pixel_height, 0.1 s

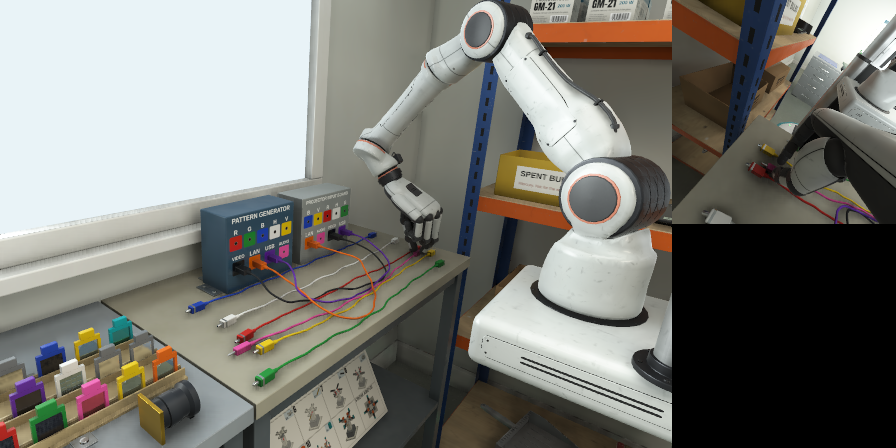R 245 399 1113, 8 99 12, 82 1 -58, 0, tips 22 53 177, 23 80 178, 9 62 105, -14 57 94, -30 56 85. Base. Camera 427, 2 30 95, 100 -6 0

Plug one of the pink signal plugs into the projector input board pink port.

R417246027500500500504t500493499i500504499m500500500r500500500l500500500 B500500500
